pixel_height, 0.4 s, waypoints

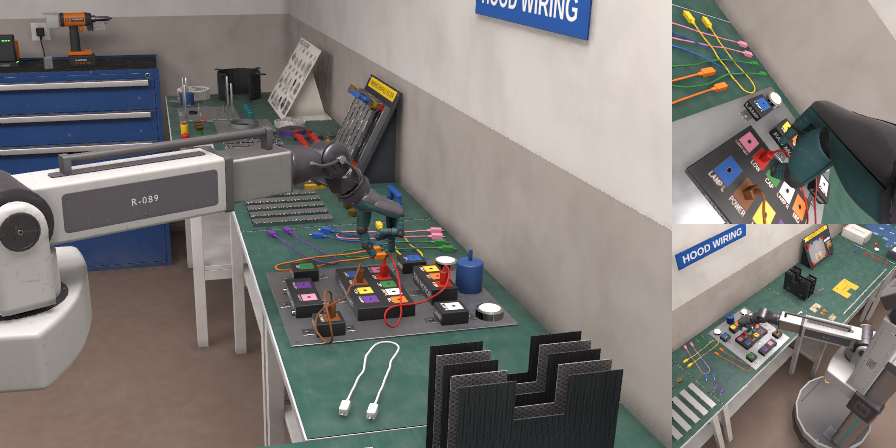R 91 588 1558, 8 100 -5, 88 -5 48, 12, tips 15 26 122, 15 69 123, 6 37 88, -8 31 78, -18 32 70. Base. Camera 678, 0 33 95, 100 0 0

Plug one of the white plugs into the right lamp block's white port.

R382243100500500500499t500500500i500500500m500500500r500500499l500500500
